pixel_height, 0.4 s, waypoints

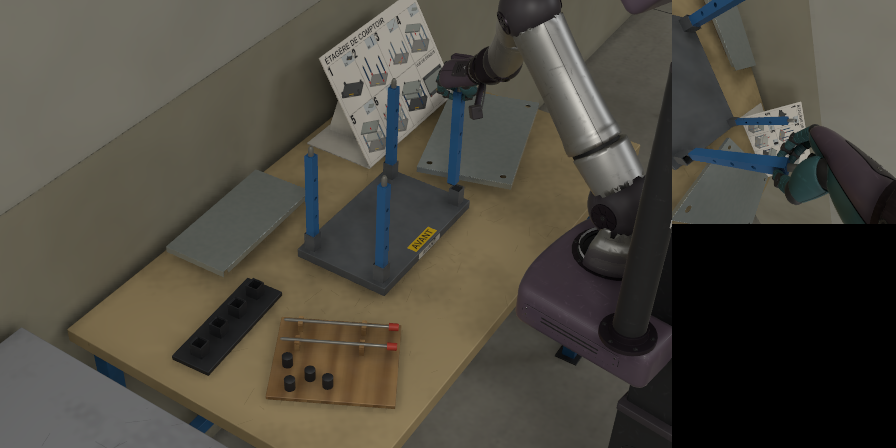R 265 1235 1942, 26 79 55, -90 0 43, 14, tips 18 38 122, 23 68 124, 3 66 123, -9 40 66, -21 39 60. Base. Camera 1564, 0 63 77, 100 0 0

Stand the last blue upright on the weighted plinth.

R466096317500504500486t501519491i499489497m501491496r500500500l500500500 B500500500
